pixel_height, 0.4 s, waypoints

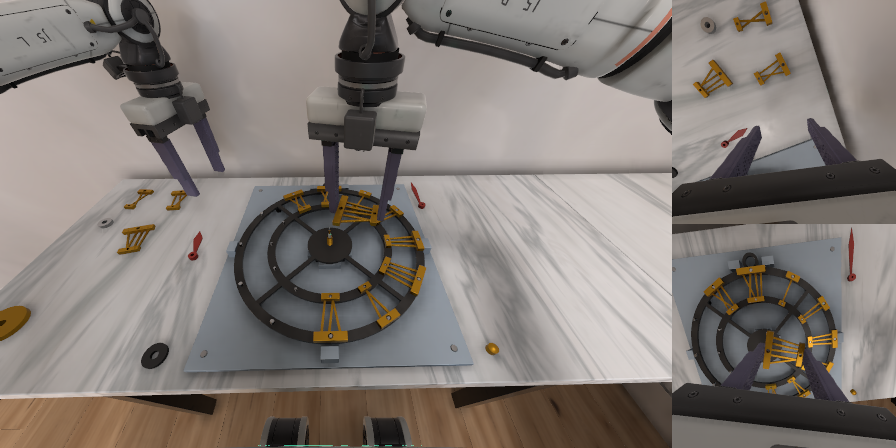R 35 244 275, 1 100 0, 97 -1 -24, 67. L -284 279 412, 0 100 0, 22 0 97, 82. Base. Head 0 46. Camera 357, 0 72 70, 100 0 0

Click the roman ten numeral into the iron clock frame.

R299228107500450501490 L158178068500490501500 B500500500 E500500
